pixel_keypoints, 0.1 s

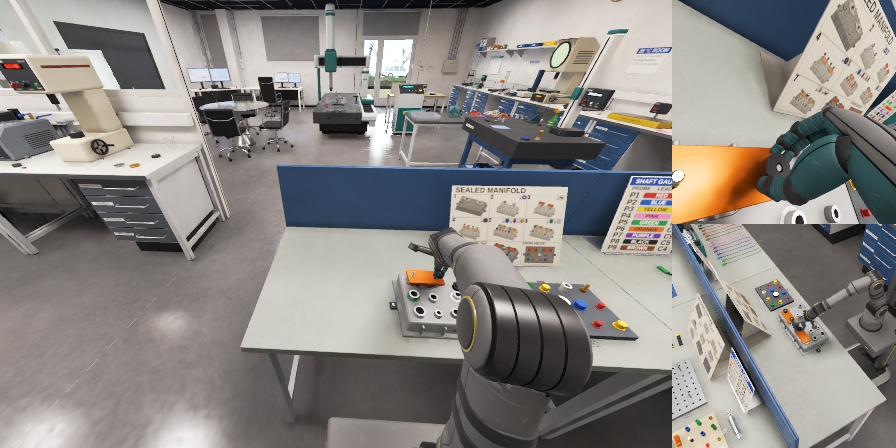R 323 151 699, -1 81 58, 71 -40 57, 22, tips 14 20 105, 20 54 106, 6 55 106. Base. Camera 639, 0 -81 -59

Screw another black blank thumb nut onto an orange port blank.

R612525507598575503605562510t500499500i500501500m500501500 B500500500
